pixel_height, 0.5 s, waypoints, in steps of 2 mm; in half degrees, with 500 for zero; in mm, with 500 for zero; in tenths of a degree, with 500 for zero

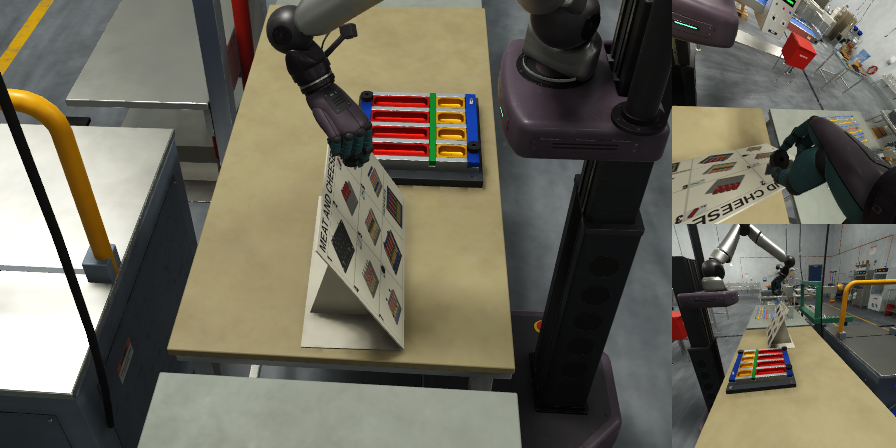R -1 867 1057, 1 100 5, 69 3 -72, 13, tips 15 28 124, 16 66 125, 7 45 62, -10 42 56, -22 42 51. Base. Camera 2058, -2 70 72, 100 3 0

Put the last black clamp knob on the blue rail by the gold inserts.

R416132597494470501487t504534485i505468485m500499501r500500500l500500500 B500500500
